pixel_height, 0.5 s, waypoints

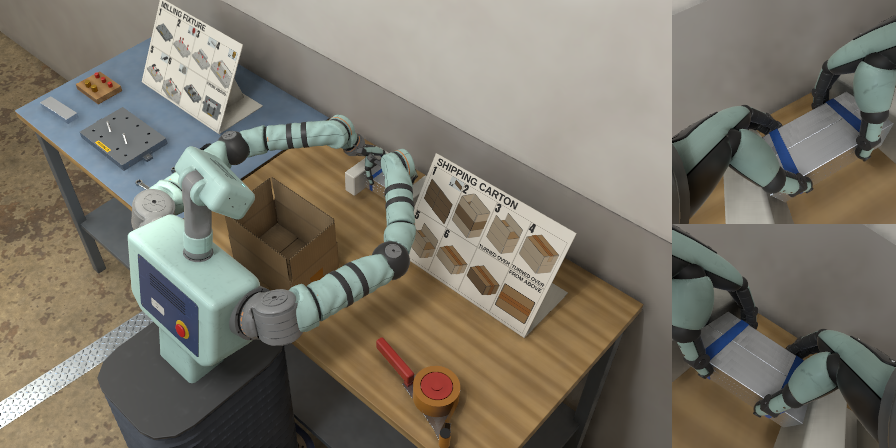R 96 1552 1584, -30 94 13, 70 13 70, 60, tips 13 4 106, 18 76 106, 3 77 106. L 48 1552 1632, 21 91 -37, -70 -13 -70, 58, tips 12 -5 105, 17 -75 105, 3 -76 105. Base. Camera 1643, -4 73 68, 100 5 0

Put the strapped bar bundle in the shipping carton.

R362211120500499501485t499526498i500477498m500487499 L344199117500500500485t502466494i500523498m500514499 B500500500
